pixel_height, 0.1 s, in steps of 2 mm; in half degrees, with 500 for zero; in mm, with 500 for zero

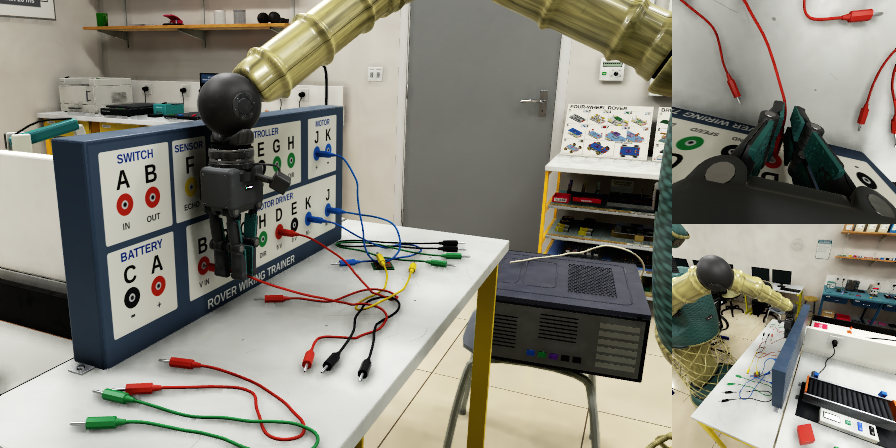R -145 292 874, 0 100 -1, -46 0 -89, 12. Camera 1233, 0 25 97, 100 -1 0

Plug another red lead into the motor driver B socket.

R233263471500500500489
